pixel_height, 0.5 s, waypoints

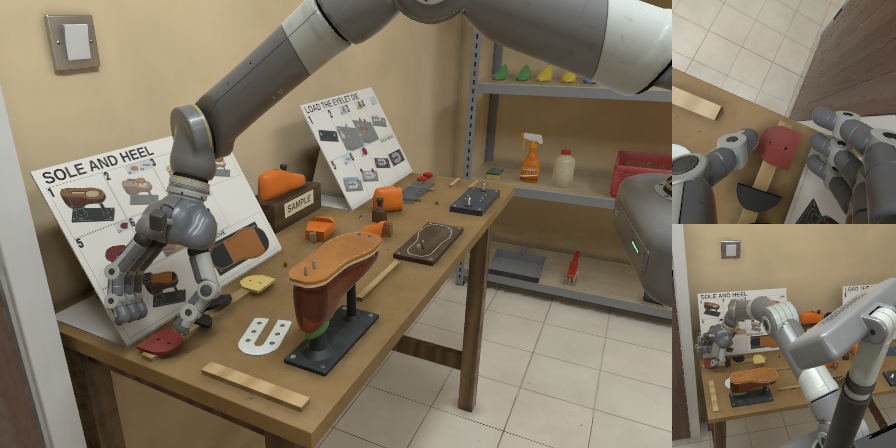R -271 403 690, -24 89 -39, -97 -19 16, 56, tips 0 -41 176, 30 39 178, 0 39 178, -30 39 178. Base. Camera 471, -1 36 93, 100 2 0

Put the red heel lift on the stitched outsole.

R159331037500500500500t500500500i500500500m500500500r500500500 B500500500
